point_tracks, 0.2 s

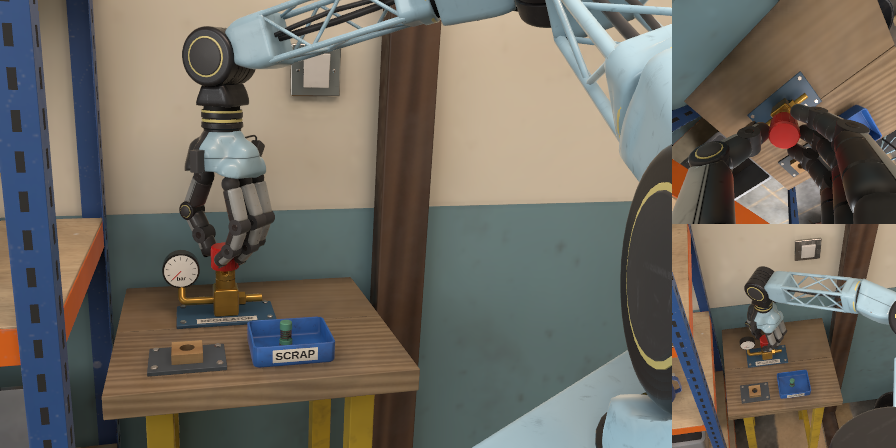R -169 33 974, -2 97 25, 88 14 -46, 36, tips 0 -30 176, 30 17 178, 0 29 180, -30 17 178. Camera 398, 3 -97 -25
0: (222.3, 166.2, 0.944)
1: (209.5, 241.7, 0.987)
2: (238.7, 247.4, 0.961)
3: (0.000, -0.030, 0.176)
4: (0.030, 0.017, 0.178)
5: (0.000, 0.029, 0.180)
6: (-0.030, 0.017, 0.178)

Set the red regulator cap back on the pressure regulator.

0: (222.1, 166.6, 0.945)
1: (215.8, 242.0, 0.989)
2: (231.6, 247.8, 0.961)
3: (0.000, -0.022, 0.173)
5: (0.000, 0.016, 0.177)
6: (-0.030, 0.016, 0.178)
